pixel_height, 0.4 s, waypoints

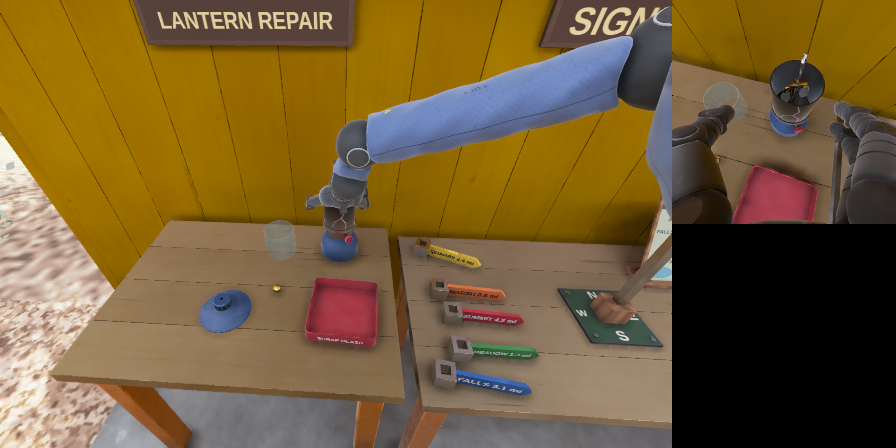R -1 519 736, -10 71 70, 99 0 14, 131, tips 0 -78 177, 15 76 178, -15 76 178. Camera 800, 0 63 78, 100 0 0

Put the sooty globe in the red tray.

R344199285501500500501t500500499i500500501m500500500
